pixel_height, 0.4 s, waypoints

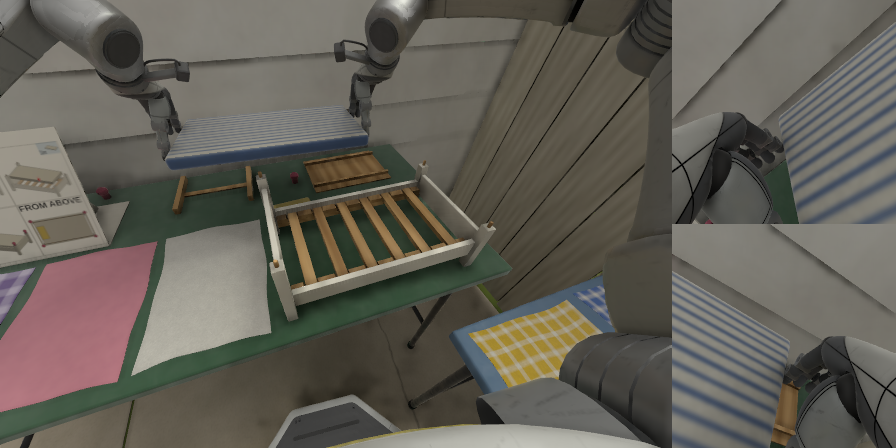R 58 252 598, -3 100 -1, -12 0 99, 99, tips 9 -6 133, 24 106 136, 7 113 135, -11 113 132. L -361 251 493, -13 99 -3, 36 2 -93, 103, tips 9 5 133, 25 -116 134, 6 -113 135, -11 -113 131. Base. Head -12 46. Camera 508, 0 72 69, 100 0 0

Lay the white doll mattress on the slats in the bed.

R356121256500501500499t500499500i501501499m500500500r500500500 L172140257500499500501t500501500i500501500 B492496495 E500500
